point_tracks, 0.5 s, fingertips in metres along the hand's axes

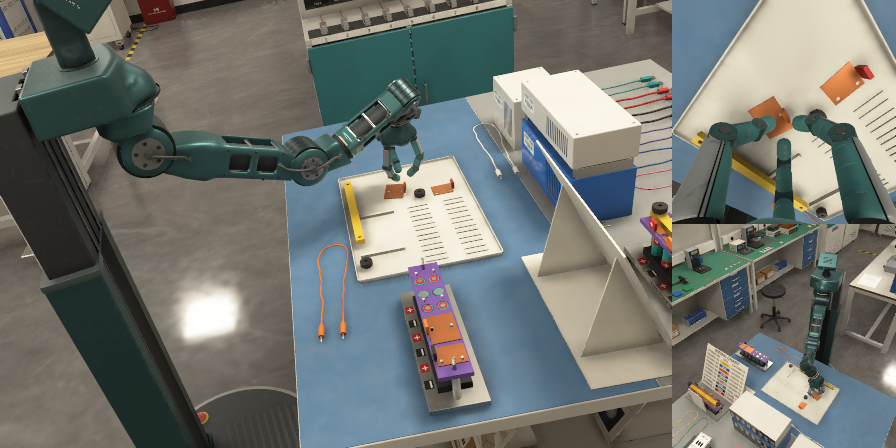R 165 -133 1577, 18 80 57, 34 49 -80, 25, tips 0 -20 153, 18 10 153, -18 11 153. Base. Camera 880, -18 -80 -57
0: (394.4, 128.2, 1.509)
1: (396.7, 166.7, 1.595)
2: (404.2, 174.2, 1.560)
3 thumb: (0.000, -0.020, 0.153)
4 index: (0.018, 0.010, 0.153)
5 middle: (-0.018, 0.011, 0.153)
base: (0.000, 0.000, 0.000)

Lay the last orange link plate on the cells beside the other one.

0: (394.6, 131.3, 1.514)
1: (396.8, 169.6, 1.600)
2: (404.6, 177.1, 1.565)
5 middle: (-0.019, 0.011, 0.153)
